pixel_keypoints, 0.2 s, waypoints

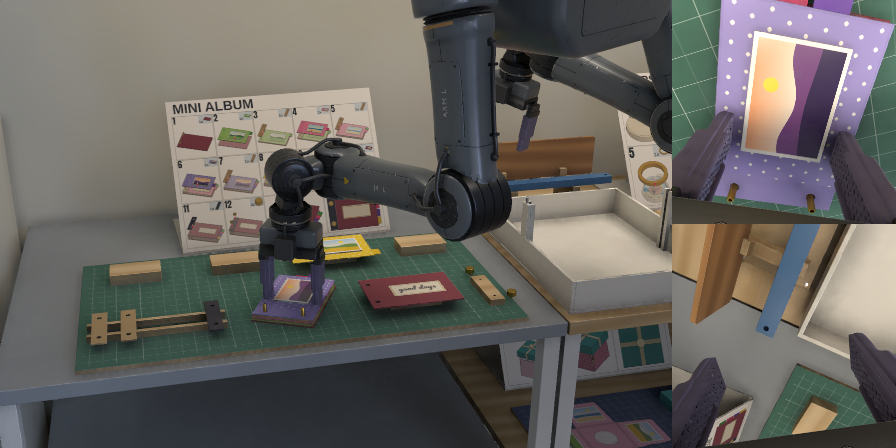R 331 -179 1799, -12 87 48, 70 42 -58, 94. L -72 114 1501, 1 93 38, 97 8 -22, 74. Base. Camera 702, -1 -93 -37

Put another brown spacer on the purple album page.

L453496498 B500500500
